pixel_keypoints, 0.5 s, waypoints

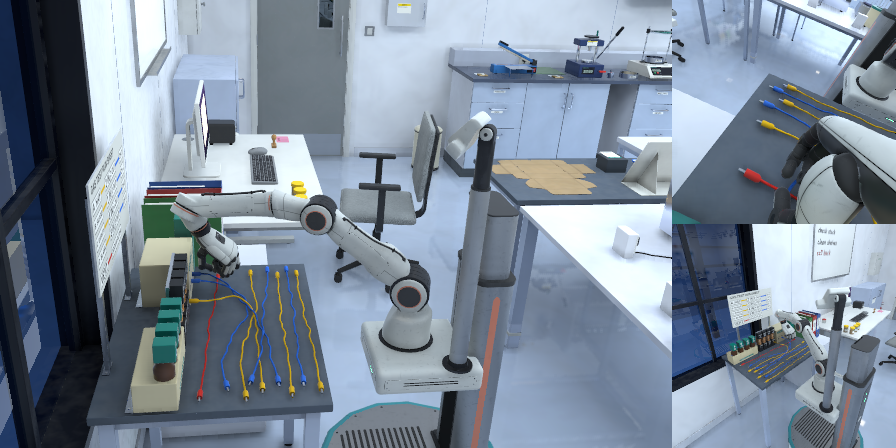R -405 164 2244, -29 77 57, 96 22 20, 5, tips 24 48 154, 25 86 157, 9 62 105, -14 57 94, -30 56 85. Base. Camera 1109, 4 -92 -40

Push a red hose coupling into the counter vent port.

R387537523379575523383577522t500500500i499499500m500500500r500500500l500500500 B500500500
